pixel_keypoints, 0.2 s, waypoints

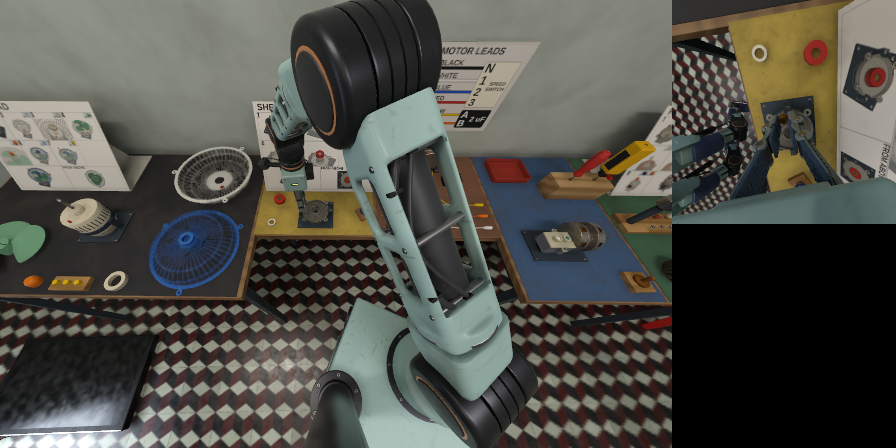R -112 -66 736, 0 51 86, -11 -86 50, 15. Camera 680, 0 -51 -86

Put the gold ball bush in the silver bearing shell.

R472431511475472513475463506
